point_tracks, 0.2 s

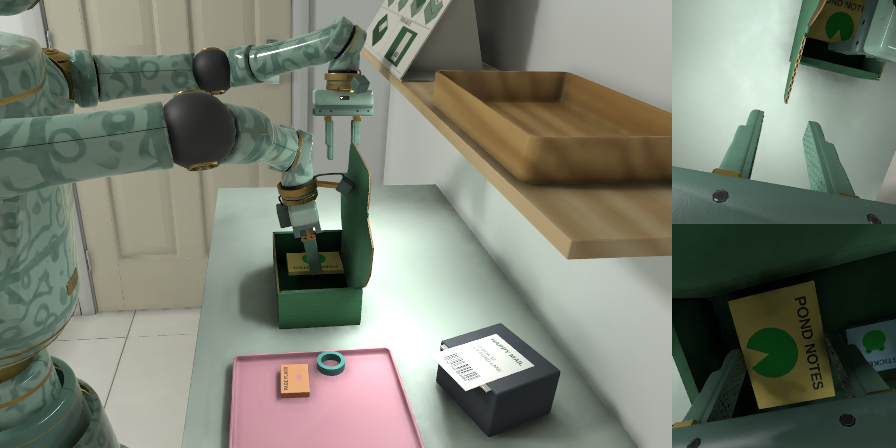R -42 60 1049, 17 88 45, 13 43 -89, 70. L 12 -139 1116, -1 97 25, -99 3 -14, 36. Base. Camera 1366, 3 -90 -43
0: (299.4, 197.2, 0.995)
1: (310.1, 244.6, 1.089)
2: (314.8, 268.0, 1.009)
10: (341.7, 89.2, 1.085)
11: (327.0, 152.3, 1.112)
12: (355.2, 152.0, 1.119)
base: (0.000, 0.000, 0.000)

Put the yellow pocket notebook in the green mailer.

0: (298.8, 212.5, 1.007)
1: (309.5, 256.4, 1.106)
2: (314.7, 283.7, 1.016)
10: (341.7, 89.1, 1.085)
11: (326.9, 152.3, 1.112)
12: (355.2, 151.9, 1.119)
